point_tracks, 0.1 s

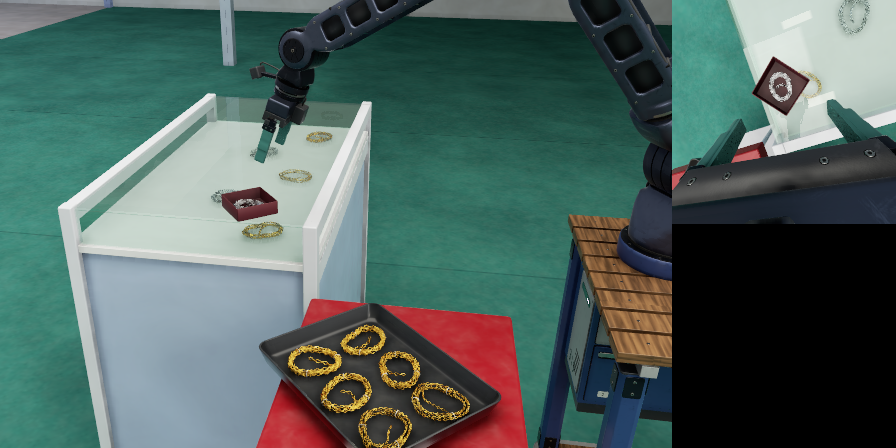R -136 -162 1438, -34 81 49, 27 -41 87, 110. Camera 725, 1 -90 -43
0: (287.5, 94.8, 1.380)
1: (258.9, 156.0, 1.382)
2: (280.7, 136.7, 1.495)

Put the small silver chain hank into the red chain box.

done
